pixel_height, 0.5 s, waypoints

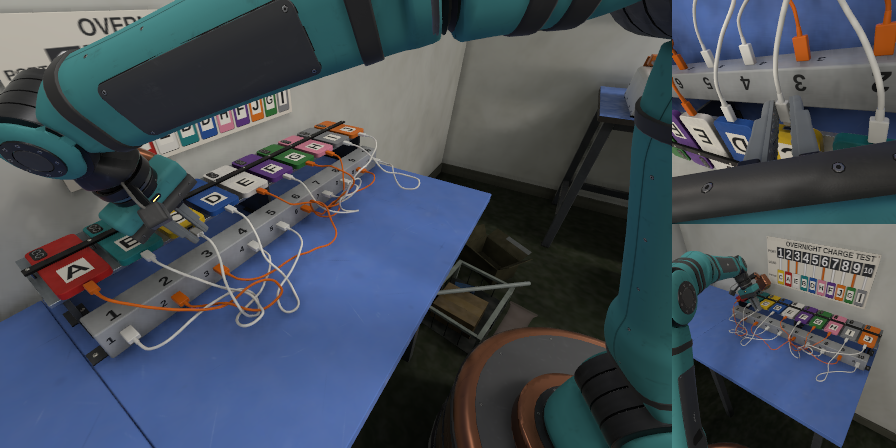R -236 295 387, 21 89 39, -51 44 -73, 12. Camera 403, -1 59 80, 100 2 0

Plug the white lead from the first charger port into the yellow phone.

R189227108500500499488
